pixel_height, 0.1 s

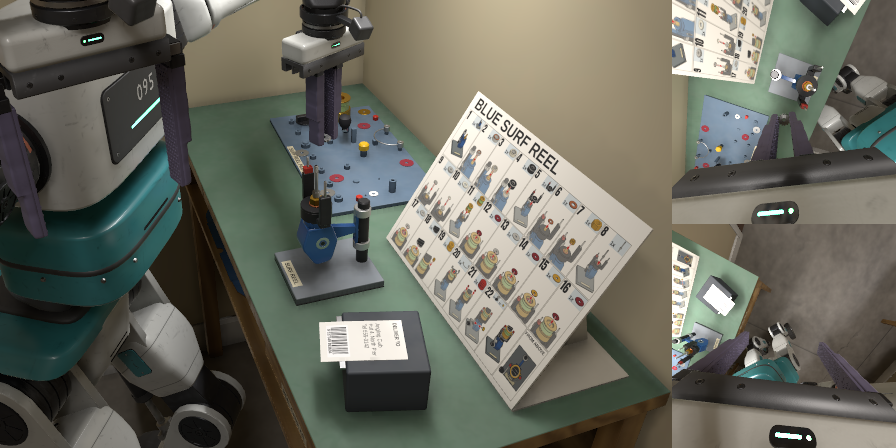R -199 353 560, 0 100 0, -78 0 -63, 128. L -13 531 1030, 0 100 1, -69 1 -72, 20. Base. Camera 757, 1 56 83, 100 -1 0

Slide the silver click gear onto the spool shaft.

R110193405500500500500 L318140234499498500480 B500500500
